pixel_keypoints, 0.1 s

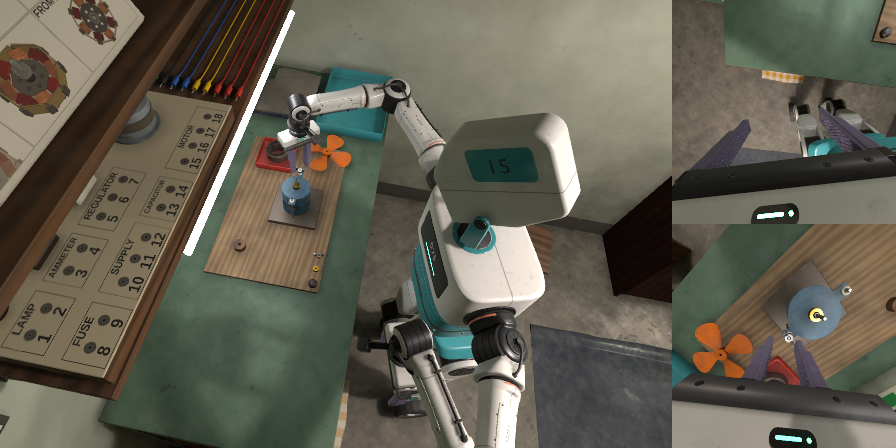R -125 -201 1435, -6 54 84, -85 41 -32, 40. L 127 353 1000, -6 54 84, -9 -84 53, 128. Base. Camera 2103, 6 -54 -84

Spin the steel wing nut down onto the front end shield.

R466370507473403506460410508 L561698500 B500500500
